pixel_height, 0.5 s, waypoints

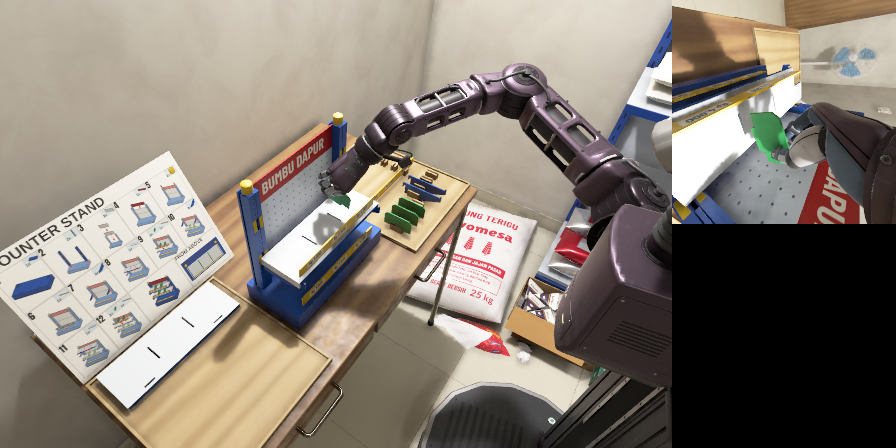R -8 644 733, -51 74 44, -48 18 -86, 0, tips 13 32 104, 18 44 106, 3 43 105, -10 40 103, -23 40 92. Base. Camera 873, 0 72 70, 100 0 0

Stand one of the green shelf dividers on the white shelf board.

R329197208501499500500t501511496i499493497m500498499r500499499l500500500 B500500500
